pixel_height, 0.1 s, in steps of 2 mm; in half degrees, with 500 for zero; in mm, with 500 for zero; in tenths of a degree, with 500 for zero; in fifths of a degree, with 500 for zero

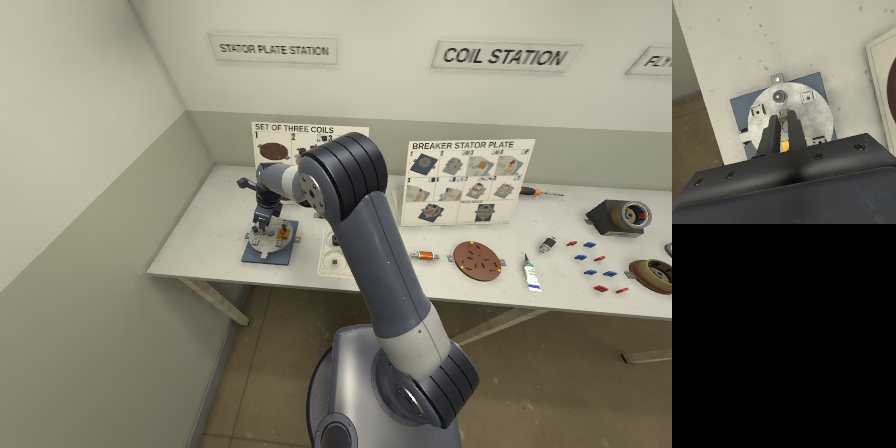R -244 597 457, -36 93 2, 8 1 100, 13. Base. Head 6 53. Camera 1531, 0 80 61, 100 0 0

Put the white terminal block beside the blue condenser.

R262223466500500500487 B500500500 E500500
